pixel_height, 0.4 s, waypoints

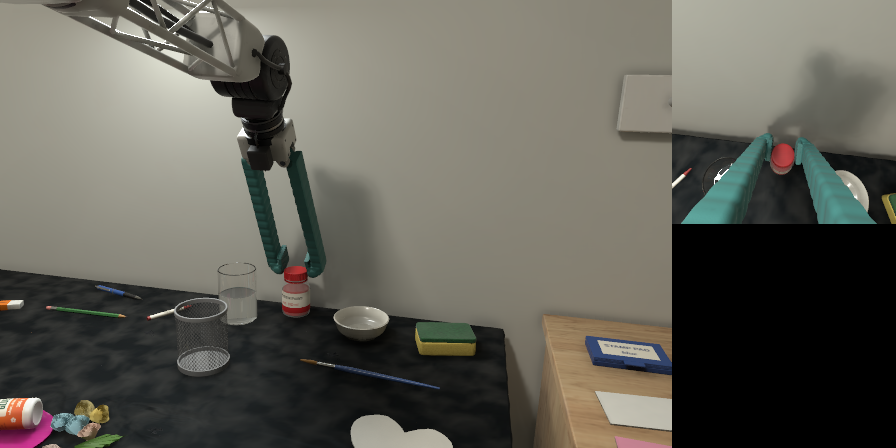R -71 345 1010, 12 87 48, 97 0 -25, 44. Camera 452, 0 26 97, 100 -1 0

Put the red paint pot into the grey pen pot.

R295239148500500500495
